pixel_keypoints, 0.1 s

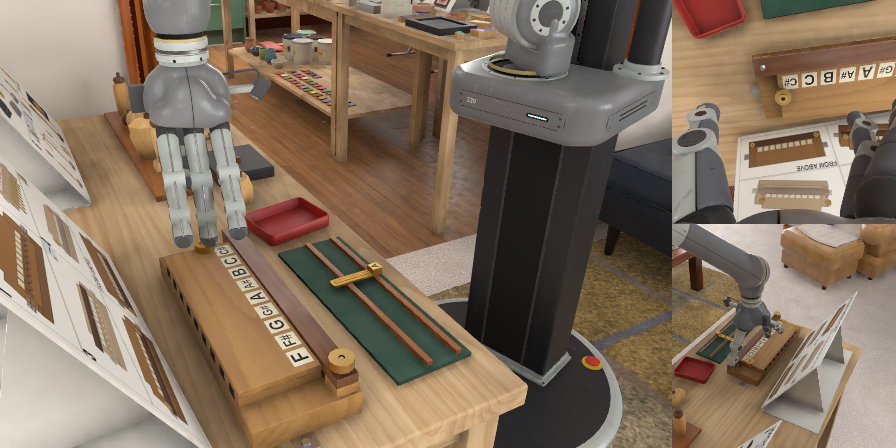R -177 -32 789, 0 90 44, 32 42 -85, 152, tips 0 -91 177, 30 122 159, 0 90 178, -30 121 160. Camera 476, 1 -88 -48

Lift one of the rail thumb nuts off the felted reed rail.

R349326501363430497361502506t500510499i500502498m500488500r500503497
